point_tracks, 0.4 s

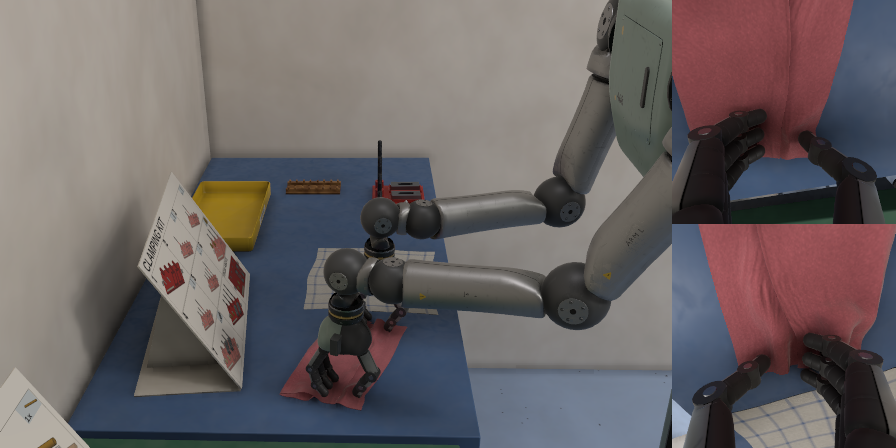R 83 198 1529, -1 90 44, -93 -17 33, 35, tips 0 -24 143, 23 30 146, 0 28 145, -23 26 146. L 15 288 1344, -1 90 44, 92 18 -34, 38, tips 0 25 143, 23 -28 146, 0 -30 146, -23 -29 145. Base. Camera 1699, -2 -90 -43
0: (377.8, 269.1, 1.476)
1: (388.8, 323.8, 1.520)
2: (363.0, 318.2, 1.538)
3: (0.000, -0.024, 0.143)
4: (0.023, 0.030, 0.146)
5: (0.000, 0.028, 0.145)
6: (-0.023, 0.026, 0.146)
10: (344.5, 328.2, 1.292)
11: (358.5, 388.9, 1.335)
12: (328.4, 380.9, 1.354)
13: (0.000, 0.025, 0.143)
14: (0.023, -0.028, 0.146)
15: (0.000, -0.030, 0.146)
16: (-0.023, -0.029, 0.145)
base: (0.000, 0.000, 0.000)

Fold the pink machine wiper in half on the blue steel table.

0: (378.0, 271.5, 1.479)
1: (390.6, 326.0, 1.522)
2: (363.3, 320.4, 1.541)
3: (0.000, -0.029, 0.145)
4: (0.023, 0.030, 0.147)
5: (0.000, 0.029, 0.146)
6: (-0.023, 0.027, 0.147)
10: (345.9, 331.7, 1.294)
11: (361.6, 392.5, 1.335)
12: (330.1, 384.4, 1.356)
13: (0.000, 0.030, 0.145)
14: (0.023, -0.028, 0.147)
15: (0.000, -0.030, 0.147)
16: (-0.023, -0.029, 0.147)
